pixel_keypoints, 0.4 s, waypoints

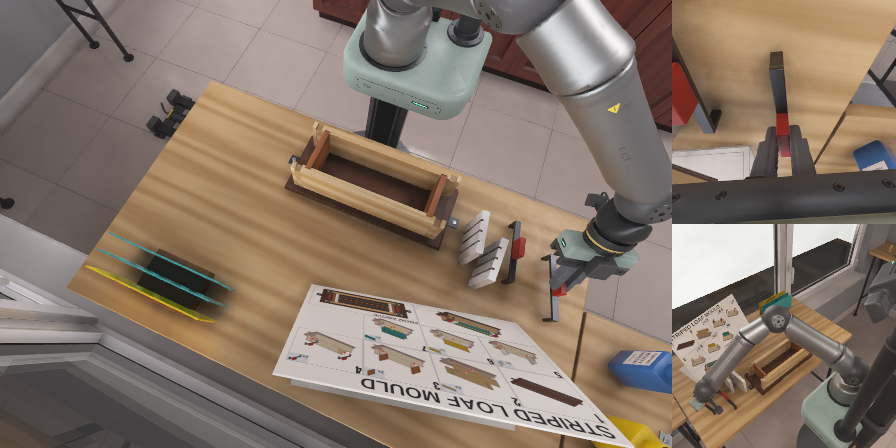R 438 116 649, -9 69 72, 98 17 -5, 11. Base. Camera 701, 1 -33 -94

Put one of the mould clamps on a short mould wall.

R787510407734576420746579420 B500500500
